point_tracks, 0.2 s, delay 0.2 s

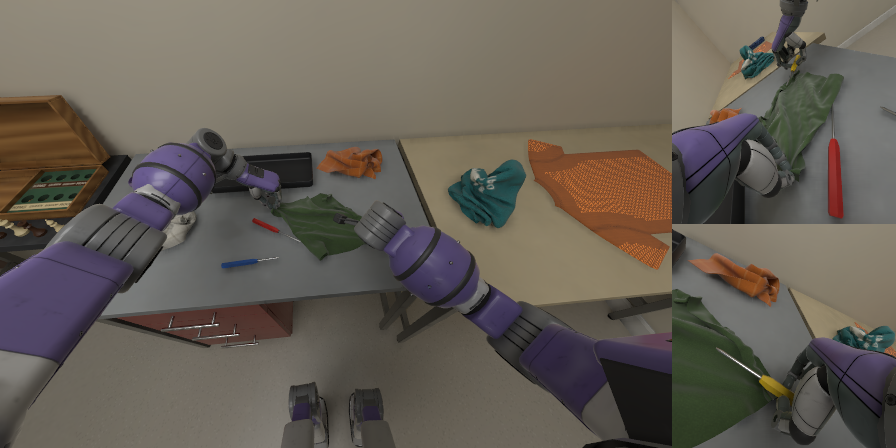R 117 34 611, 0 57 82, 50 -71 49, 3, tips 18 33 107, 18 58 107, 6 44 63, -10 43 55. L -189 -55 663, 0 58 82, -99 10 -6, 0, tips 16 -41 123, 18 -54 124, 7 -45 63, -10 -43 56. Base. Head -5 55. Camera 1342, 0 -57 -82
0: (385.9, 208.0, 0.513)
1: (376.0, 238.8, 0.605)
2: (379.5, 232.5, 0.617)
3: (0.018, 0.033, 0.107)
4: (0.018, 0.058, 0.107)
5: (0.006, 0.044, 0.063)
6: (-0.010, 0.043, 0.055)
10: (260.0, 173.6, 0.565)
11: (267.8, 204.7, 0.662)
12: (274.7, 204.0, 0.663)
13: (0.016, -0.041, 0.123)
14: (0.018, -0.054, 0.124)
15: (0.007, -0.045, 0.063)
16: (-0.010, -0.043, 0.056)
base: (0.000, 0.000, 0.000)
head: (-0.086, 0.958)

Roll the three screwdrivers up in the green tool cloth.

0: (374.2, 208.9, 0.511)
1: (366.4, 239.2, 0.604)
2: (369.6, 233.8, 0.614)
3: (0.018, 0.037, 0.104)
4: (0.019, 0.052, 0.105)
5: (0.006, 0.045, 0.063)
6: (-0.010, 0.043, 0.056)
10: (249.6, 174.1, 0.564)
11: (258.9, 205.1, 0.661)
12: (265.8, 204.5, 0.662)
13: (0.018, -0.064, 0.112)
14: (0.020, -0.032, 0.113)
16: (-0.010, -0.043, 0.055)
base: (0.000, -0.025, 0.000)
